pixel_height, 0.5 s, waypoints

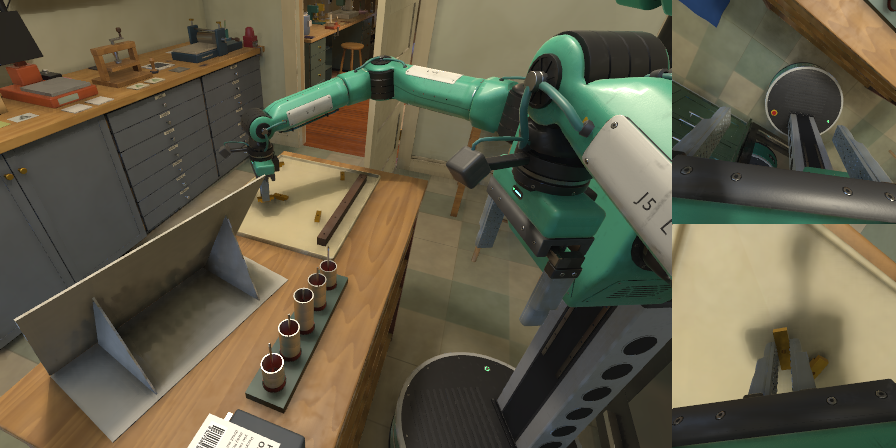R -186 566 881, 0 100 0, -36 0 93, 13. L 203 284 295, 0 100 0, -7 0 100, 110. Base. Camera 614, 2 60 80, 100 -3 0

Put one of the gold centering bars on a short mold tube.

R314189126500455500487 L507271330500500500500 B500500500
